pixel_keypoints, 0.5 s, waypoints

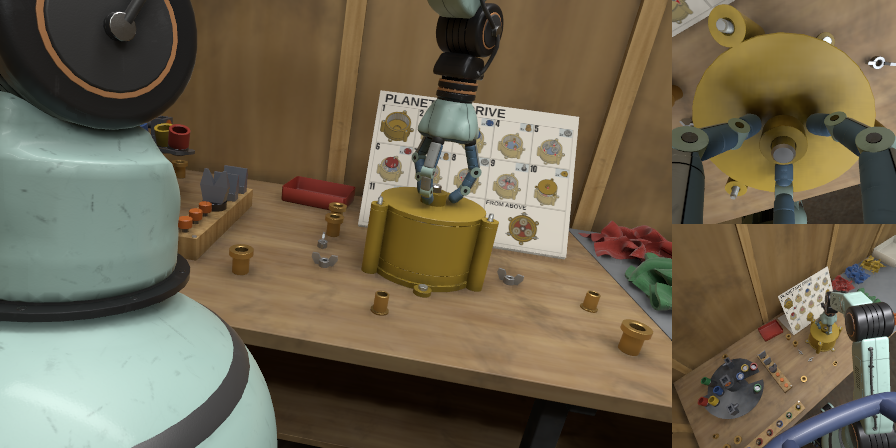R 165 -53 776, -13 93 35, 47 36 -81, 46, tips 0 -31 147, 27 15 147, -26 15 147. Base. Camera 342, 12 -93 -35

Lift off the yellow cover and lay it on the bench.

R613345501589448488605459515t500526490i470484485m530482485 B500500500
